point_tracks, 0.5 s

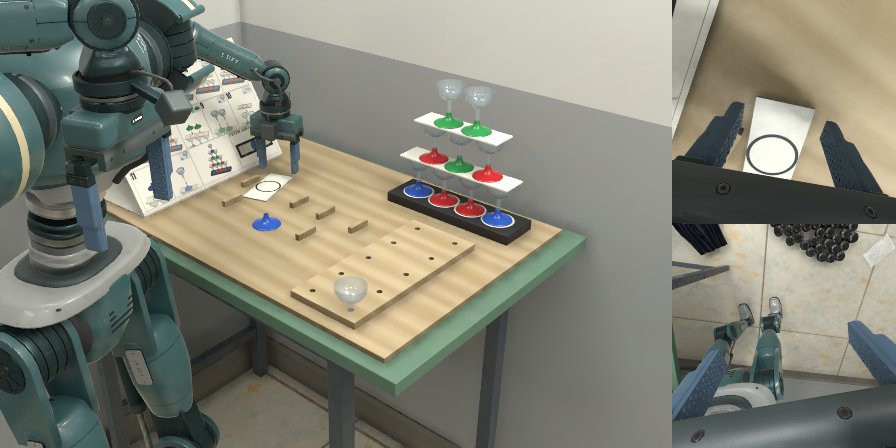R -214 -12 852, 2 88 48, -37 45 -81, 110. L -130 -134 1854, 2 88 47, 92 17 -36, 70. Base. Camera 807, -1 -88 -48
0: (113.3, 102.1, 0.795)
1: (163.7, 185.7, 0.905)
2: (91.6, 240.0, 0.799)
10: (274.9, 114.3, 1.798)
11: (295.6, 167.1, 1.838)
12: (260.4, 161.4, 1.870)
base: (0.000, 0.000, 0.000)

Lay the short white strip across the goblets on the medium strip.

0: (113.5, 102.3, 0.795)
1: (163.9, 185.9, 0.905)
2: (91.8, 240.1, 0.800)
10: (275.6, 122.7, 1.807)
11: (296.2, 175.0, 1.847)
12: (261.1, 169.2, 1.880)
